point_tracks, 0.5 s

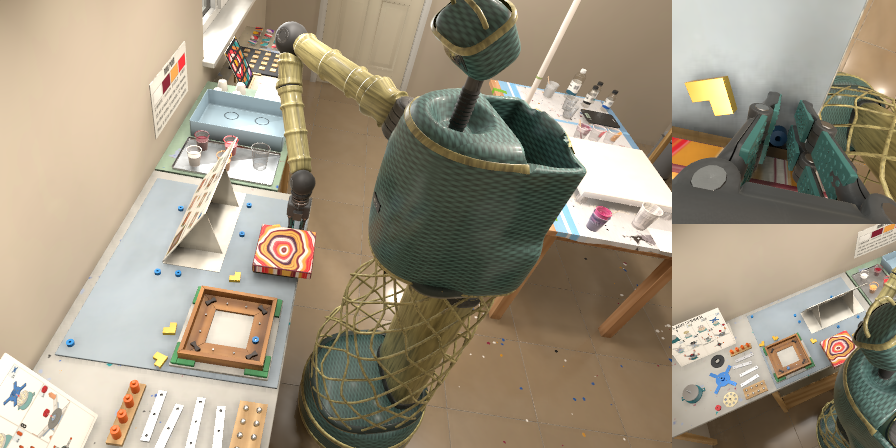R -151 24 1754, -16 72 68, 98 17 5, 19. Base. Camera 2067, 16 -71 -68
0: (298.2, 205.6, 1.673)
1: (289.8, 228.4, 1.753)
2: (300.0, 230.2, 1.755)
base: (0.000, 0.000, 0.000)

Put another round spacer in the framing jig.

0: (292.1, 191.7, 1.654)
1: (286.4, 215.9, 1.735)
2: (291.7, 216.8, 1.736)
